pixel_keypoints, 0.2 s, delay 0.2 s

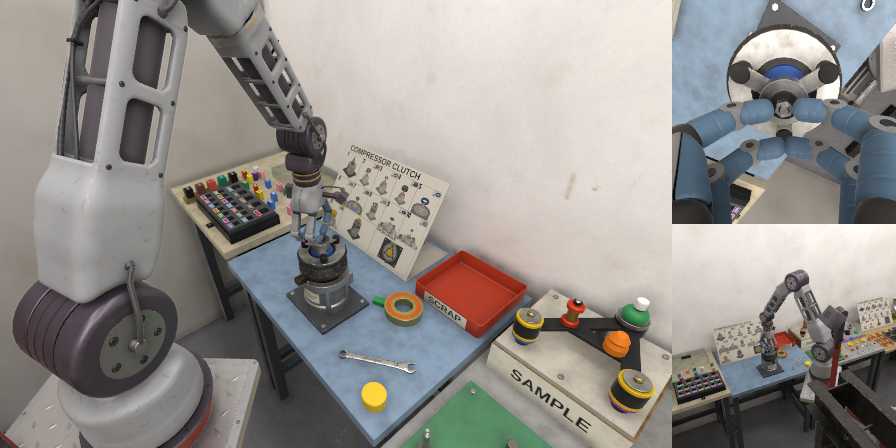R -52 32 850, 6 82 57, -34 55 -76, 13, tips 18 -15 131, 18 15 131, -18 7 131, -18 -7 131. Base. Camera 709, -6 -82 -56

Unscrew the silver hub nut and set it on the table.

R472452499479515494475523505t500512494i500483492m500487491r500513491
